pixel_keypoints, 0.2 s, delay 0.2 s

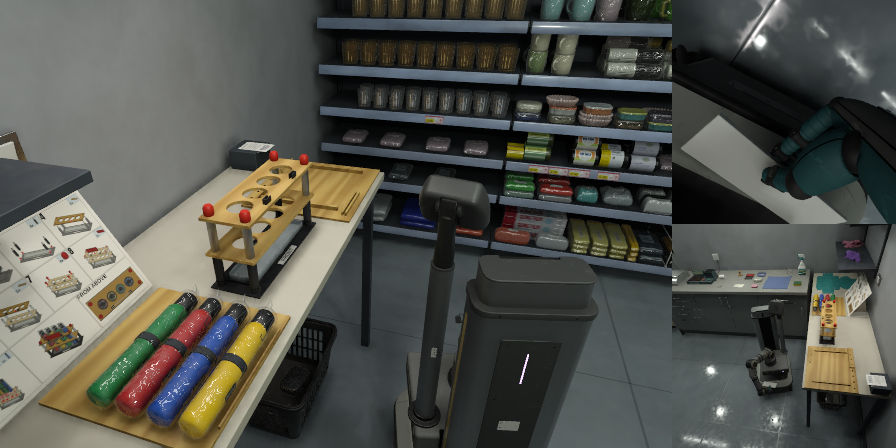R 464 510 1603, -40 68 -62, 13 71 69, 1, tips 12 30 104, 17 42 105, 3 45 106. Base. Camera 1524, -2 -86 -51

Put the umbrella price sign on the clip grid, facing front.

R635666497628706498628708494t502508497i500492497m501499499 B500500500
